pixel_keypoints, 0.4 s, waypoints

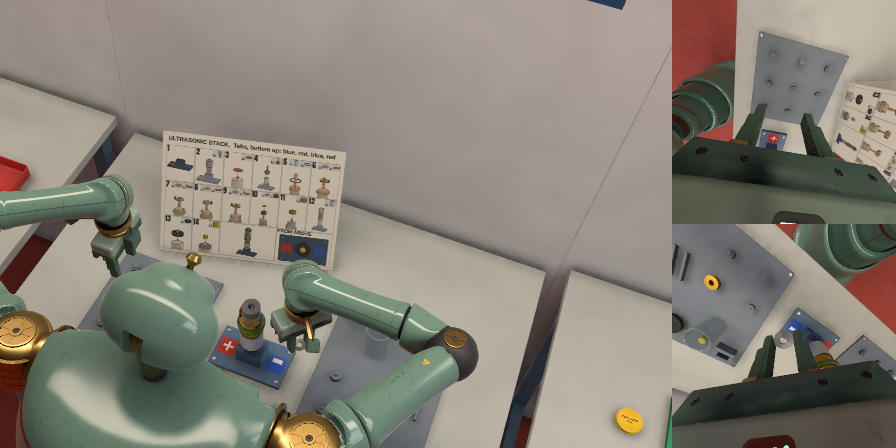R -73 238 1645, -8 61 79, -89 32 -34, 26. L -438 76 1688, -7 60 79, 35 -73 59, 50. Base. Camera 1641, 7 -60 -79

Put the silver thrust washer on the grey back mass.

R430569484438615485419625486 B500500500
